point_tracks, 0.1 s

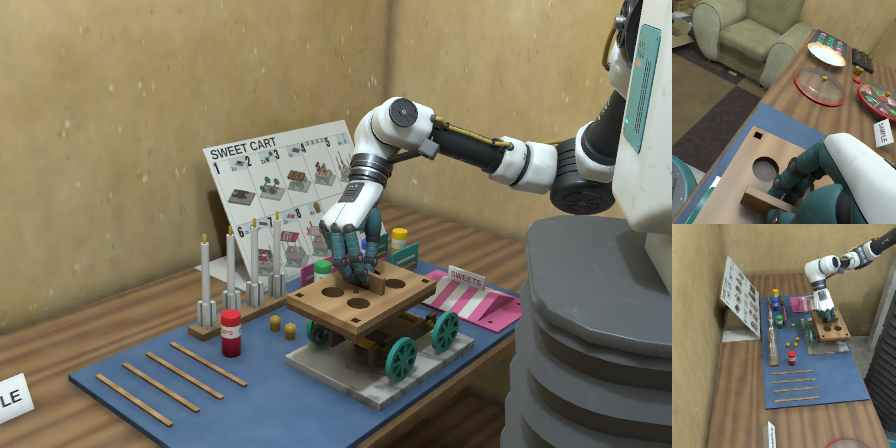R 42 74 1079, 15 97 18, -66 23 -72, 2, tips 15 38 124, 23 55 126, 6 56 125, -10 43 56, -22 41 51. Base. Camera 617, 3 -94 -34
0: (351.2, 193.9, 1.058)
1: (367.8, 270.6, 1.087)
2: (358.3, 274.9, 1.071)
3: (0.015, 0.038, 0.124)
4: (0.023, 0.055, 0.126)
5: (0.006, 0.056, 0.125)
6: (-0.010, 0.043, 0.056)
7: (-0.022, 0.041, 0.051)
base: (0.000, 0.000, 0.000)

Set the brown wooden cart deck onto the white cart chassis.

0: (369.5, 193.0, 1.099)
1: (384.7, 267.2, 1.128)
2: (376.8, 270.8, 1.113)
3: (0.018, 0.063, 0.113)
4: (0.021, 0.041, 0.120)
5: (0.005, 0.045, 0.119)
7: (-0.021, 0.041, 0.052)
